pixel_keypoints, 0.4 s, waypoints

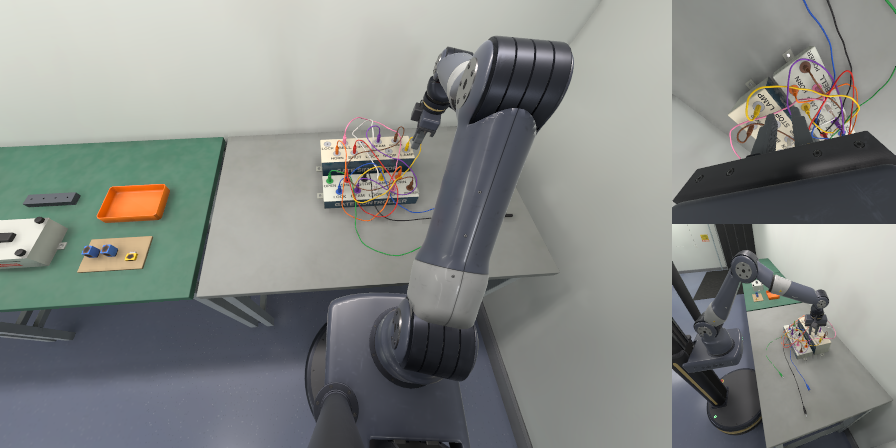R 243 -250 774, -10 46 88, -24 85 -47, 22. Base. Camera 740, 0 -50 -87

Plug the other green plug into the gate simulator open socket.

R600358443596398445599414443 B500500500
